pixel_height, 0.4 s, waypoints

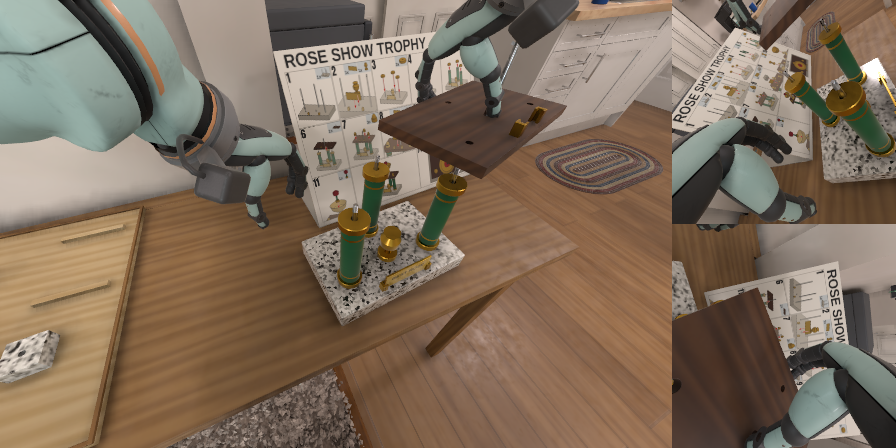R 150 124 314, 43 89 16, -63 17 76, 72, tips 12 -2 104, 20 83 105, 5 82 106. L -69 207 223, 0 100 2, -49 2 -87, 49, tips 13 -8 104, 20 -70 105, 5 -70 105. Base. Head 0 21. Camera 369, 0 74 67, 100 0 0

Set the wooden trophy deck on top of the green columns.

R397130225501522498486t501515501i499492500m499493500 L240211131500495500499t500500500i500500500m500500500
